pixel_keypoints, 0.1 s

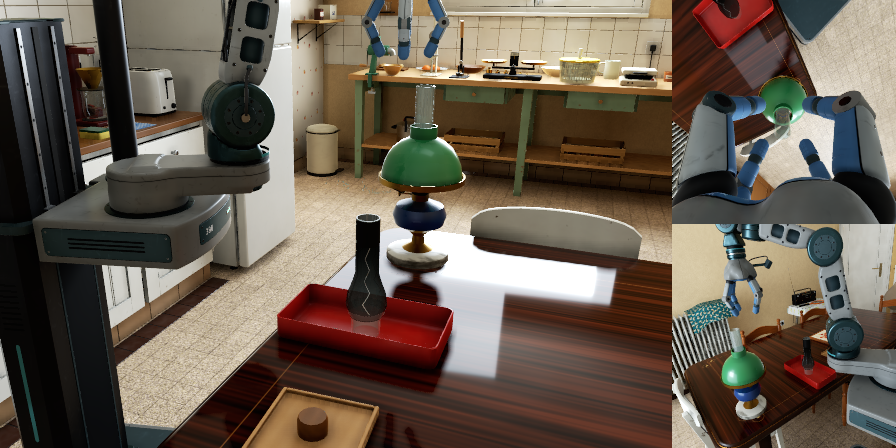R 130 -333 1141, 0 94 35, 13 -34 93, 72, tips 0 -45 157, 45 0 157, 0 46 158, -46 0 158. Base. Camera 526, 0 -94 -35

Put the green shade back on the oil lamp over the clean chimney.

R547144477544248480547242477i500500500m500500500r500500500 B500500500
